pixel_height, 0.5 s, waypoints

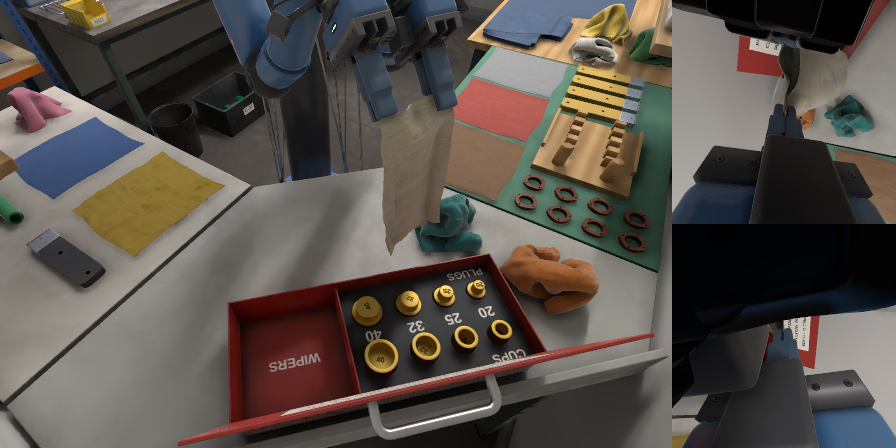R 54 255 398, 34 68 -64, 30 -73 -62, 2. L 140 273 441, 29 68 -67, -29 73 62, 5. Base. Camera 625, -1 77 64, 100 2 0

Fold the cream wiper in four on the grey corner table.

R381106371500500500498 L441100353500500500495 B500500500
